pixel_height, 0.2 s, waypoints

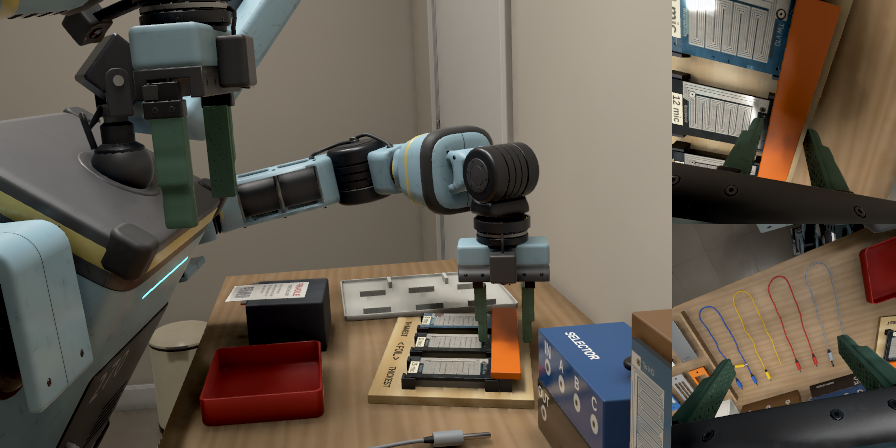R -104 84 538, 0 100 0, 9 0 100, 110. L 196 344 894, 0 100 0, 98 -1 -21, 44. Base. Camera 385, -1 20 98, 100 7 0

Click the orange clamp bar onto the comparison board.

R203194302 L503321054500500500506
